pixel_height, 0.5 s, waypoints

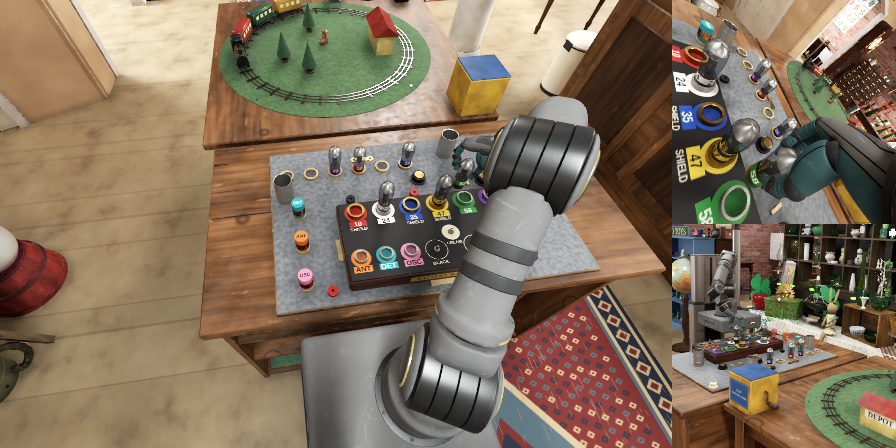R 303 570 536, -1 100 1, -62 -1 78, 27, tips 12 18 104, 18 58 105, 3 59 105. Base. Head -9 56. Camera 725, 0 83 56, 100 0 0

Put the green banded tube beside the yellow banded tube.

R474179143499500499485t501512497i499492498m500496499 B500500500
